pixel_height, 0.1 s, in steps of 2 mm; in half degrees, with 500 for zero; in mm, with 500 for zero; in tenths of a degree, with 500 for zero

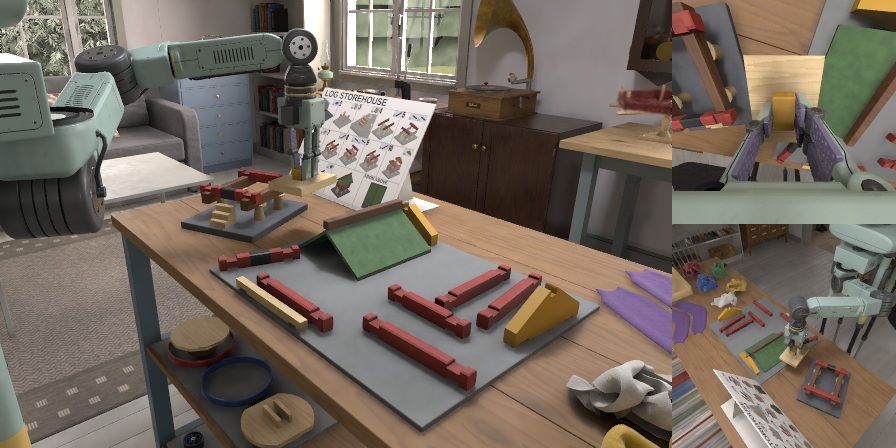R -71 296 1078, 0 100 0, 82 0 -57, 25. Base. Camera 1253, 0 37 93, 100 0 0

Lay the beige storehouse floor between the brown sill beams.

R285163478500495501489
